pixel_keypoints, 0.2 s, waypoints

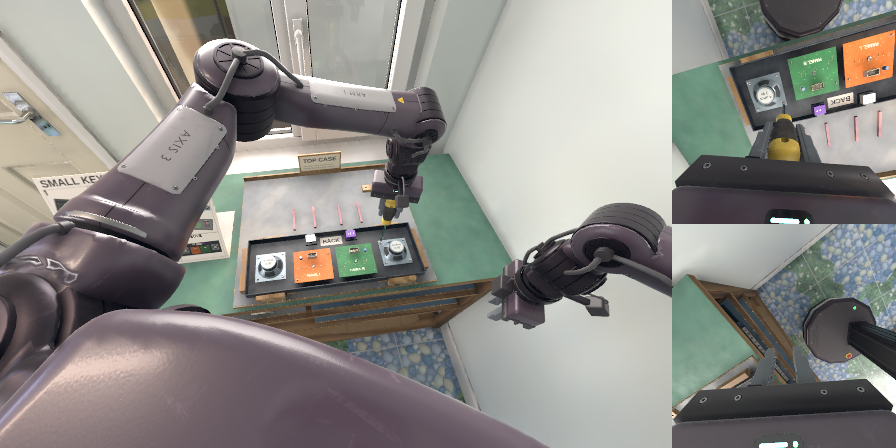R 343 181 549, 0 57 82, -37 76 -53, 25. L 140 -32 670, 0 57 82, -98 -16 11, 31. Base. Head 22 55. Camera 732, 0 -57 -82

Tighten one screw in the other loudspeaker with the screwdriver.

R692594500 L561432500548481493556479506 B500500500
